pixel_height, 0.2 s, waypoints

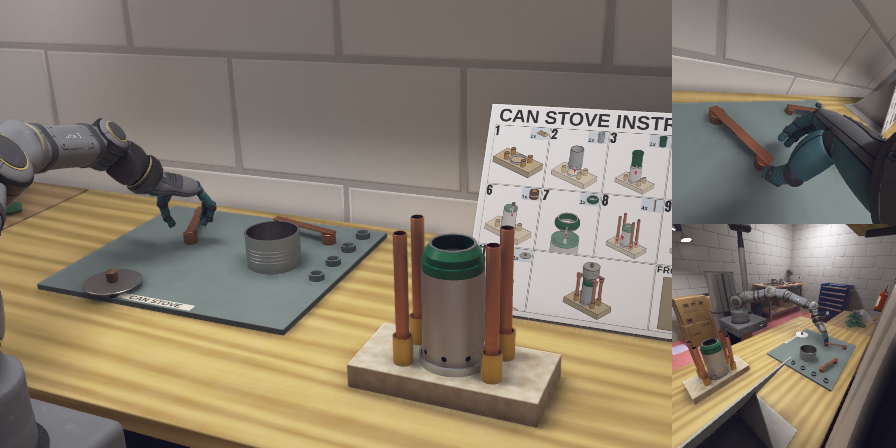R -280 514 1381, -2 93 36, 98 -5 19, 40, tips 13 13 104, 18 66 105, 4 66 105. Base. Camera 573, -2 36 93, 100 5 0

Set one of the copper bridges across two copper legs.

R189230033500500500487t500509500i500492500m500492500
